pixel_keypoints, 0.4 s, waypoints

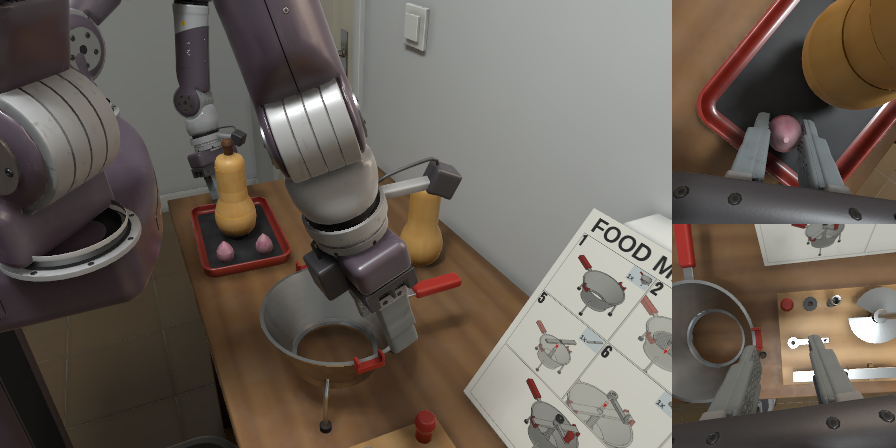R 49 94 503, 29 73 62, 47 46 -75, 47. L -230 -46 1096, 27 92 29, -65 39 -65, 29. Base. Camera 574, 0 -85 -52

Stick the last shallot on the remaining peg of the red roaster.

R516511500530610500567671500 L376397507387481509401471505 B500500500
